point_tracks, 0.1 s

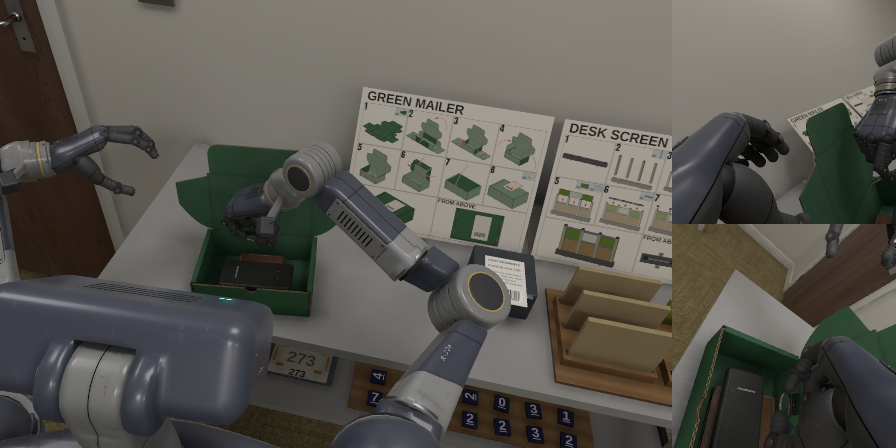R -151 30 959, -3 66 75, -92 -31 24, 10, tips 17 29 107, 18 64 108, 6 44 66, -10 42 59, -22 41 53. L -343 -93 926, 72 41 55, -55 83 10, 62, tips 15 -8 124, 21 -85 125, 4 -85 125, -12 -87 122, -28 -88 109. Base. Camera 1568, 6 -73 -68
0: (244.9, 193.2, 0.869)
1: (259.1, 242.6, 0.955)
2: (244.1, 237.2, 0.962)
3: (0.017, 0.029, 0.107)
4: (0.018, 0.064, 0.108)
5: (0.006, 0.044, 0.066)
6: (-0.010, 0.042, 0.059)
7: (-0.022, 0.041, 0.053)
10: (69.4, 134.8, 0.860)
11: (126.2, 189.3, 0.931)
12: (150.4, 149.8, 0.922)
13: (0.015, -0.008, 0.124)
14: (0.021, -0.085, 0.125)
15: (0.004, -0.085, 0.125)
16: (-0.012, -0.087, 0.122)
17: (-0.028, -0.088, 0.109)
base: (0.000, 0.000, 0.000)

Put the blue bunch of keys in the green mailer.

0: (245.4, 198.6, 0.877)
1: (256.9, 246.2, 0.964)
2: (247.2, 242.7, 0.969)
3: (0.017, 0.031, 0.106)
4: (0.018, 0.060, 0.106)
7: (-0.021, 0.041, 0.053)
10: (69.4, 134.9, 0.860)
11: (126.2, 189.3, 0.931)
12: (150.4, 149.7, 0.922)
16: (-0.012, -0.086, 0.122)
17: (-0.028, -0.089, 0.109)
